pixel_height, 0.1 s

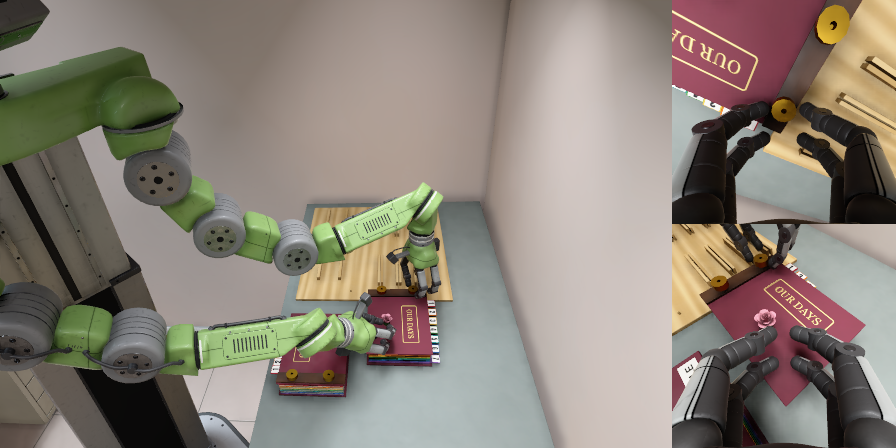R 43 835 745, 55 64 54, 71 0 -71, 12, tips 18 -14 146, 18 14 147, -18 15 147, -18 -14 147. L 154 841 899, 0 100 0, -37 0 93, 30, tips 18 23 147, 18 -23 147, -18 -23 147, -18 23 146. Base. Camera 904, -4 57 82, 100 7 0

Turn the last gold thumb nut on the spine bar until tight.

R379332065500500501501t500500500i500501499m500499500r500498500 L416283063500446500501t500500500i500500500m500501500r500500500 B500500500
